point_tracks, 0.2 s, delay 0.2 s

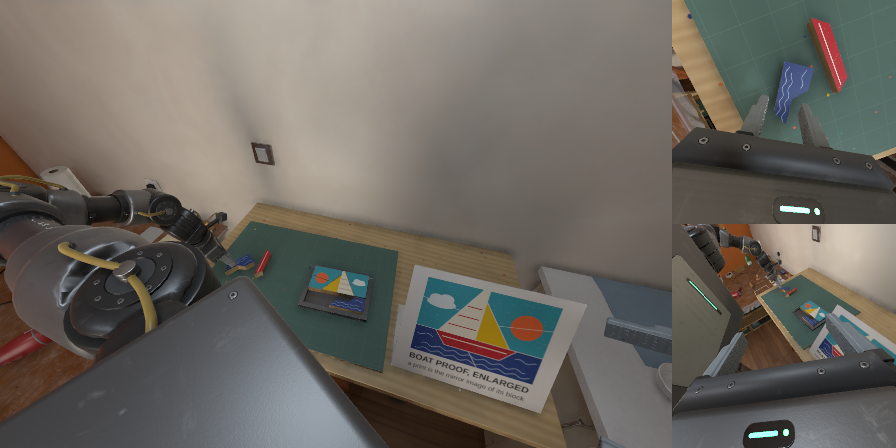R 240 135 204, -69 -10 72, 66 -50 56, 110. L -356 114 812, 26 55 80, 66 50 -56, 43. Base. Camera 1635, 0 -74 -67
0: (1004.9, 527.0, 0.118)
1: (622.7, 467.0, 0.168)
2: (622.6, 326.6, 0.241)
10: (203.1, 239.5, 0.717)
11: (231.9, 263.0, 0.795)
12: (224.0, 252.0, 0.830)
base: (0.000, 0.000, 0.000)

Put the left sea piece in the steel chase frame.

0: (1006.4, 527.7, 0.117)
1: (623.1, 467.5, 0.167)
2: (622.9, 326.8, 0.240)
10: (204.4, 243.0, 0.725)
11: (232.8, 266.0, 0.803)
12: (225.0, 254.8, 0.838)
